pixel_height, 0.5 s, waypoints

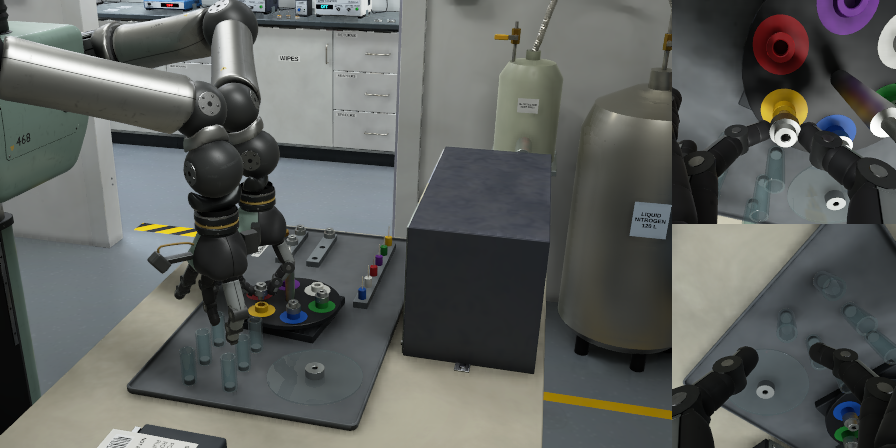R -160 549 950, 0 100 1, -55 -1 84, 40, tips 0 -30 145, 23 101 131, 0 28 147, -23 101 131. L -126 590 1142, 0 100 0, 100 0 2, 18, tips 0 19 144, 23 -83 143, 0 -16 145, -23 -79 145. Base. Camera 670, 0 38 92, 100 0 0

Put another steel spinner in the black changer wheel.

R222322120500500500501t500500500i500502498m500500500r500502498 L259291070503500498485t500489496i500500500m500517493r500500500 B500500500
